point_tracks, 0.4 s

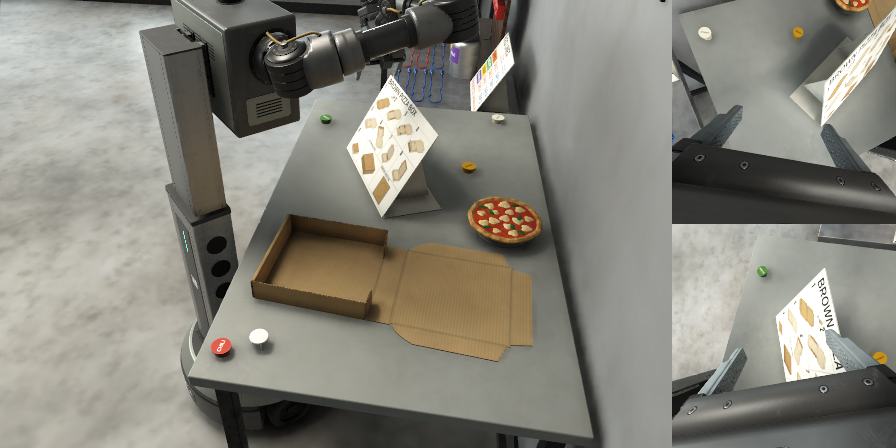R 123 -456 1668, -14 38 92, 96 -17 21, 110. L 164 -633 1895, 35 90 26, -70 44 -56, 110. Base. Camera 1022, 0 -78 -62
0: (384.3, 45.7, 1.558)
1: (355.1, 74.7, 1.654)
2: (395.9, 70.0, 1.682)
10: (371.0, 3.8, 1.864)
11: (370.2, 43.7, 1.859)
12: (394.9, 34.1, 1.932)
base: (0.000, 0.000, 0.000)

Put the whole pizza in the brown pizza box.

0: (383.3, 45.5, 1.555)
1: (354.2, 74.5, 1.652)
2: (395.0, 69.7, 1.679)
10: (370.2, 3.4, 1.861)
11: (369.5, 43.3, 1.857)
12: (394.2, 33.6, 1.929)
base: (0.006, 0.000, -0.041)
